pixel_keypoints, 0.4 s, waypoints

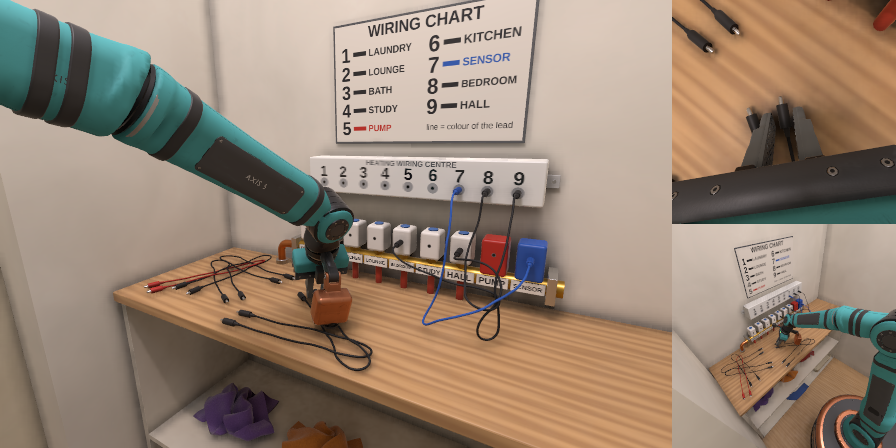R -44 151 826, -11 75 66, 96 -9 26, 22. Camera 366, -2 -97 -25

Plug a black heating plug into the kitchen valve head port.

R484544500476599503484598497
